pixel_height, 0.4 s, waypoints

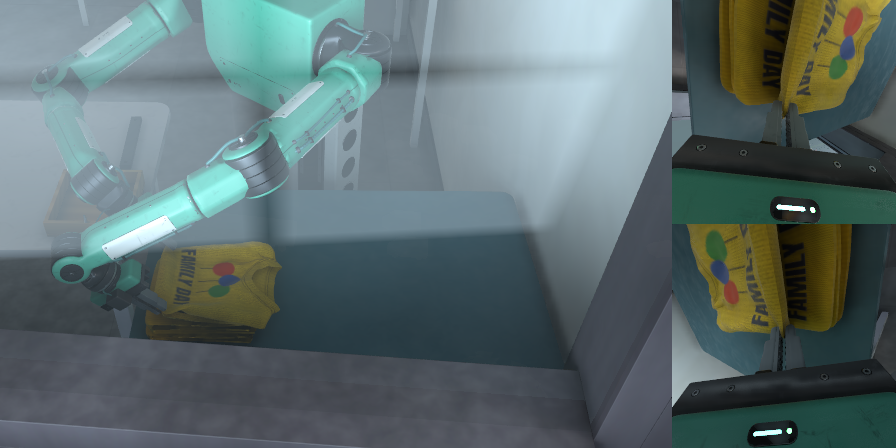R -323 1126 1102, 62 78 -7, -78 62 -4, 5. L -317 1126 934, 61 78 13, 78 -62 4, 6. Base. Camera 1230, 2 69 72, 100 -3 0

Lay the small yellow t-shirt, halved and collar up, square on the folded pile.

R162246099500500496498 L151307099500500496498 B500500500
